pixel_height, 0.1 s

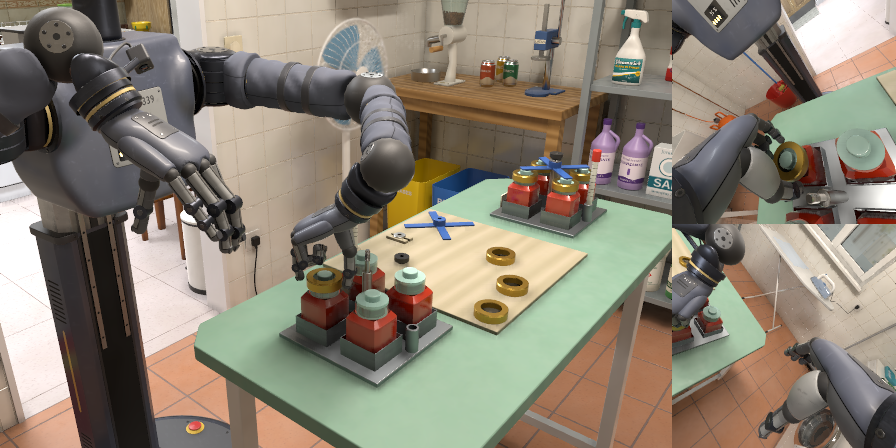R -167 270 624, 0 100 0, 96 -1 -28, 96, tips 15 -12 123, 21 106 124, 4 106 125, -13 107 122, -28 104 102. L -25 448 847, 0 100 0, 93 0 -37, 42, tips 15 -7 124, 15 -85 125, 6 -44 67, -10 -41 58, -21 -39 53. Base. Camera 557, 0 39 92, 100 1 0

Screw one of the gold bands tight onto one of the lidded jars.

R186228287 L322275109500464500499t500499500i500499500m500500506r500500504l500500503 B500500500
